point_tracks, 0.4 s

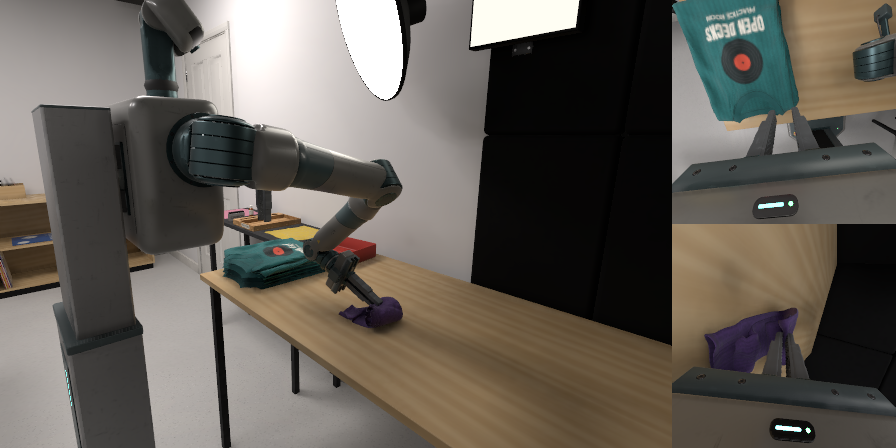R 114 226 1078, 68 58 -46, 36 -80 -48, 7. L -242 -23 1282, 0 97 23, 65 18 -74, 30. Base. Camera 512, 0 -97 -22
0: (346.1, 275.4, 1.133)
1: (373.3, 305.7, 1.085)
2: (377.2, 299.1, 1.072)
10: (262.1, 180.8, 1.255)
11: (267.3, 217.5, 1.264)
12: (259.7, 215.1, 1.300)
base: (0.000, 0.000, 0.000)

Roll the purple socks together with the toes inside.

0: (338.5, 276.6, 1.144)
1: (364.0, 308.3, 1.104)
2: (368.1, 302.8, 1.092)
10: (262.1, 180.8, 1.254)
11: (267.3, 217.5, 1.264)
12: (259.8, 215.1, 1.300)
